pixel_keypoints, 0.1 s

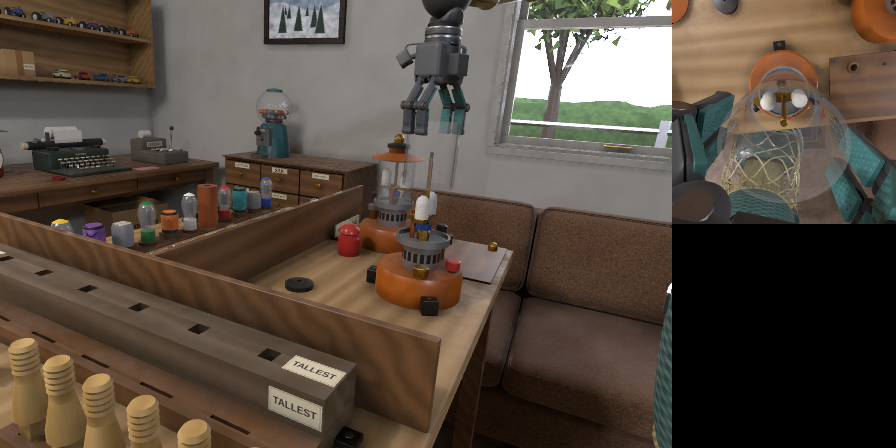R 180 -173 815, -4 96 26, 77 -14 62, 94. Camera 358, 5 -96 -27

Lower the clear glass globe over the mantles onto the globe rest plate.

R603262502577366504614365500
